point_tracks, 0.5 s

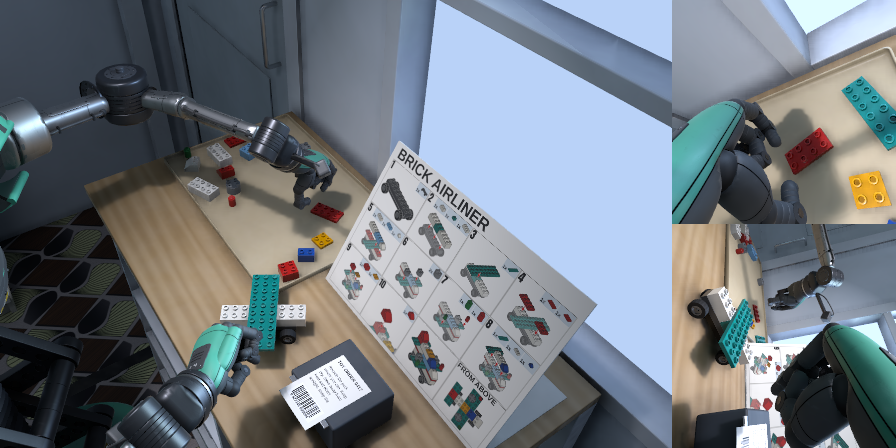R -118 194 889, 59 25 77, -19 -88 43, 0, tips 21 44 80, 17 48 125, 6 44 75, -10 40 66, -22 39 60. L -42 -51 1251, -1 73 68, -59 54 -59, 23, tips 16 -20 106, 17 -73 108, 6 -43 74, -10 -40 65, -22 -39 59. Base. Camera 1717, 0 -72 -69
0: (188.2, 350.9, 0.797)
1: (253.8, 365.5, 0.884)
2: (251.9, 351.9, 0.893)
3: (0.021, 0.044, 0.080)
4: (0.017, 0.048, 0.125)
5: (0.006, 0.044, 0.075)
6: (-0.010, 0.040, 0.066)
7: (-0.022, 0.039, 0.060)
10: (313.2, 149.1, 1.169)
11: (307.3, 203.1, 1.238)
12: (320.4, 192.0, 1.264)
13: (0.016, -0.020, 0.106)
14: (0.017, -0.073, 0.108)
15: (0.006, -0.043, 0.074)
16: (-0.010, -0.040, 0.065)
17: (-0.022, -0.039, 0.059)
base: (0.000, 0.000, 0.000)

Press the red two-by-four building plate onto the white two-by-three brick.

10: (317.6, 151.6, 1.206)
11: (312.9, 204.3, 1.274)
12: (324.1, 192.6, 1.301)
13: (0.016, -0.021, 0.106)
15: (0.006, -0.044, 0.074)
16: (-0.010, -0.040, 0.066)
17: (-0.021, -0.039, 0.059)
